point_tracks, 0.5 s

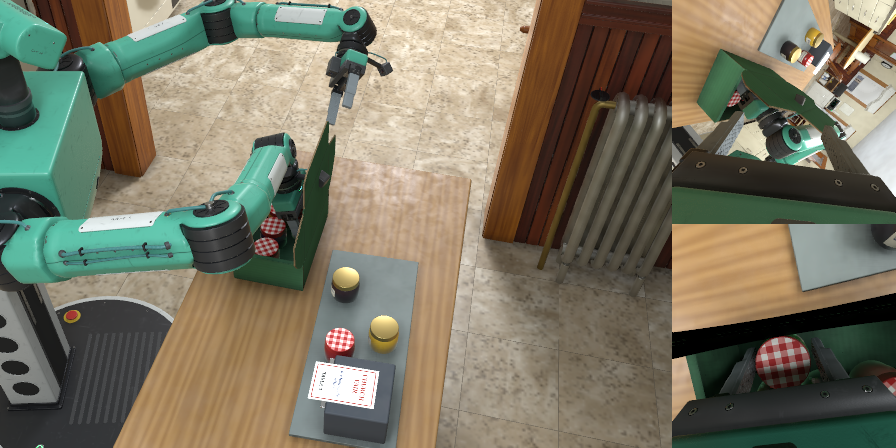R -68 4 1596, 28 72 64, -22 69 -69, 66. L 7 -245 1553, -20 94 -27, 32 -19 -93, 98. Base. Camera 1172, 3 -70 -71
0: (287.0, 183.9, 1.520)
1: (309.0, 211.4, 1.626)
2: (299.3, 238.3, 1.567)
10: (349.1, 61.1, 1.586)
11: (347.5, 100.3, 1.499)
12: (329.6, 118.9, 1.608)
base: (0.000, 0.000, 0.000)

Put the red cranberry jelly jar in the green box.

0: (283.3, 160.9, 1.455)
1: (306.5, 191.0, 1.561)
2: (296.3, 218.4, 1.502)
10: (349.2, 61.1, 1.586)
11: (347.6, 100.4, 1.499)
12: (329.6, 118.9, 1.608)
